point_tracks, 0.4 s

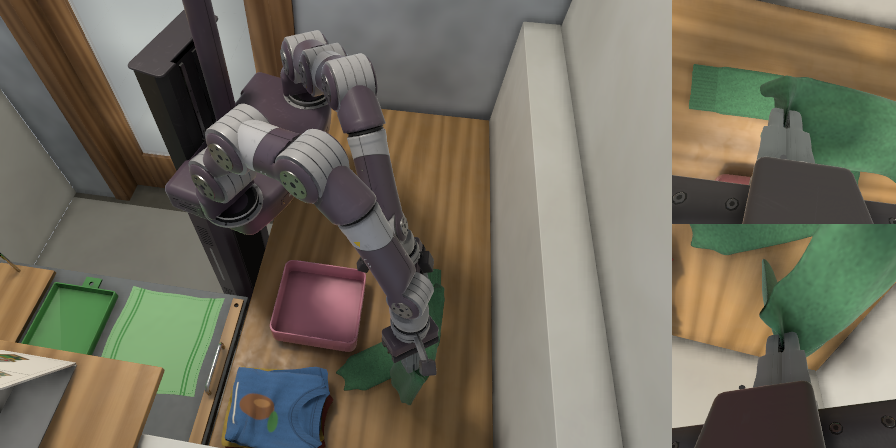R 148 276 973, 11 71 70, 91 -36 23, 3. L 191 136 1066, 43 58 70, -18 81 -56, 3. Base. Camera 1957, -1 -56 -83
0: (409.0, 328.2, 0.889)
1: (404.0, 364.2, 0.971)
2: (414.2, 359.3, 0.976)
10: (404.5, 256.1, 0.983)
11: (422.3, 289.9, 1.060)
12: (423.1, 280.5, 1.073)
base: (0.000, 0.000, 0.000)

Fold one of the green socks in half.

0: (386.6, 324.2, 0.884)
1: (383.5, 360.0, 0.966)
2: (392.6, 355.6, 0.971)
10: (385.1, 251.0, 0.977)
11: (403.3, 284.9, 1.056)
12: (404.2, 276.7, 1.067)
